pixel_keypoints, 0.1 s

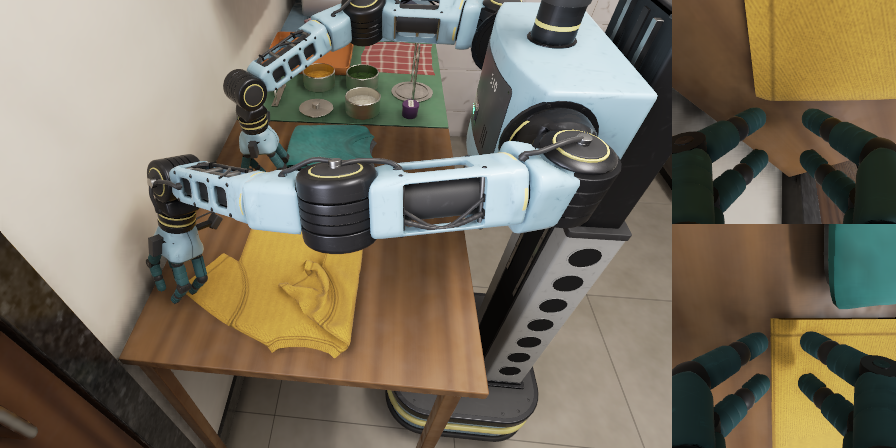R -161 -115 973, 9 69 72, 99 1 -13, 22, tips 18 -19 131, 19 20 131, -19 19 131, -19 -19 131. L -291 114 749, -19 85 50, 79 44 -44, 25, tips 18 21 131, 19 -21 131, -19 -20 131, -19 21 131. Base. Camera 658, -2 -69 -72

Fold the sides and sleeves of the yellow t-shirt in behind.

R420368507422431507442431506t500500500i500500500m500500500r500500500 L343514509350603510337587507t500500500i500500500m500500500r500500500 B500500500
